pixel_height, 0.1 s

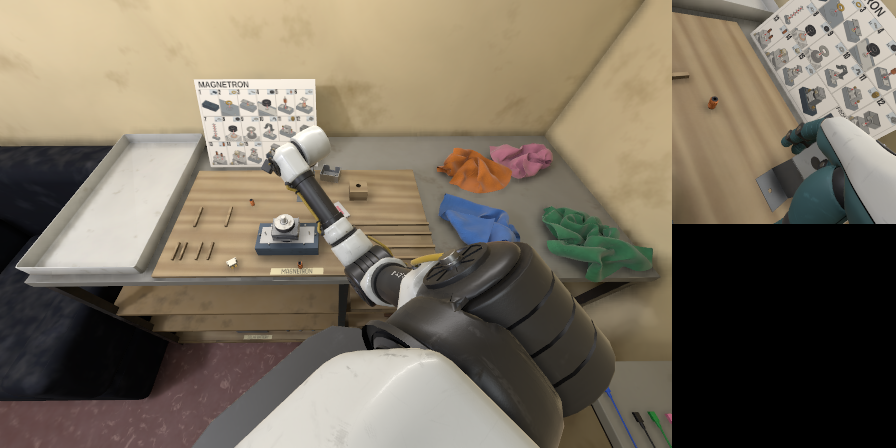R -125 550 557, 0 100 -2, -54 1 84, 92, tips 15 -7 124, 23 101 125, 6 100 125, -10 41 66, -21 39 60. Base. Head -41 53. Camera 677, 0 80 60, 100 0 0

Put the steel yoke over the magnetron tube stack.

R297177123501521500499t500500500i500500500m500500500r500500500l500500499 B500500500 E500500
